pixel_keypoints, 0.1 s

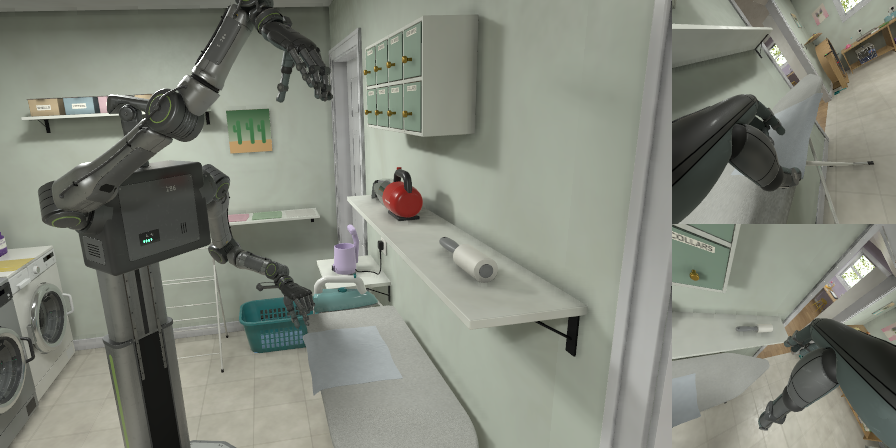R -76 -296 1036, 4 97 26, 81 12 -57, 114, tips 18 -13 147, 25 124 148, 5 125 149, -15 125 145, -33 123 122. L -127 365 1671, 31 94 -15, -49 29 82, 41, tips 18 -15 148, 18 -97 149, 7 -52 88, -12 -48 79, -26 -47 71. Camera 1710, -5 -97 -26

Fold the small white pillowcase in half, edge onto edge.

R463223500445308500489304500 L454599509462646503468642509t500500500m500500501r500500500l500501499
